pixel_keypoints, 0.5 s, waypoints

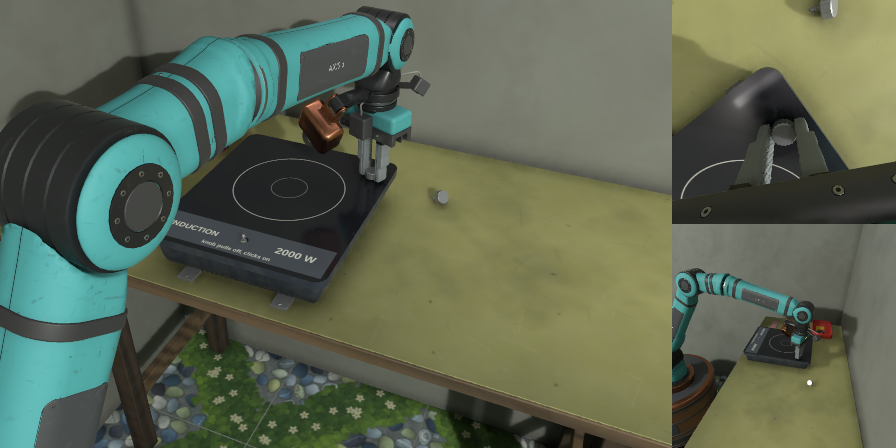R 61 -90 1069, -1 80 59, 71 43 -56, 23. Base. Camera 639, 1 -80 -59

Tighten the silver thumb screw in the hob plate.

R539319500536413496535422504 B500500500
